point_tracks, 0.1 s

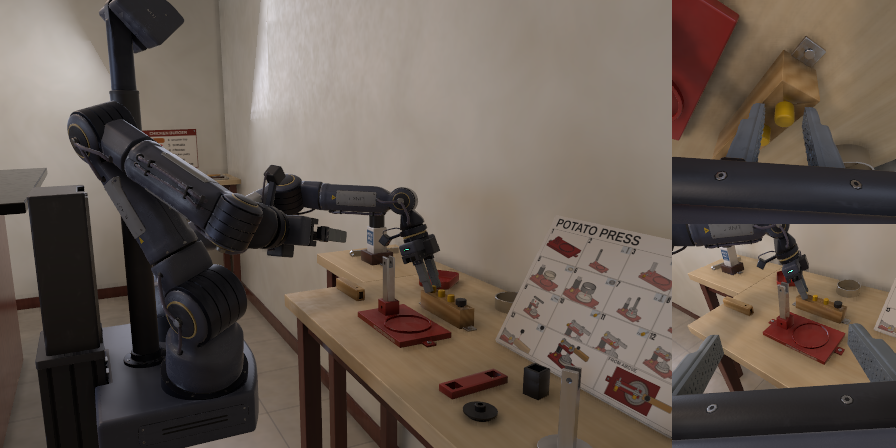R -44 19 1055, 48 10 87, 87 5 -49, 110. L 240 153 1451, 32 95 -4, 60 -17 78, 33. Base. Camera 500, -2 -98 -20
0: (273.1, 227.6, 0.950)
1: (281.3, 231.5, 1.087)
2: (342.3, 235.6, 1.023)
10: (415.6, 238.8, 1.455)
11: (436.0, 281.7, 1.471)
12: (426.1, 287.0, 1.430)
base: (0.000, 0.000, 0.000)

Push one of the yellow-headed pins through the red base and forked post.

0: (273.2, 227.7, 0.951)
1: (281.5, 231.6, 1.087)
2: (342.5, 235.6, 1.024)
10: (415.6, 238.7, 1.455)
11: (433.1, 283.2, 1.459)
12: (429.3, 285.2, 1.443)
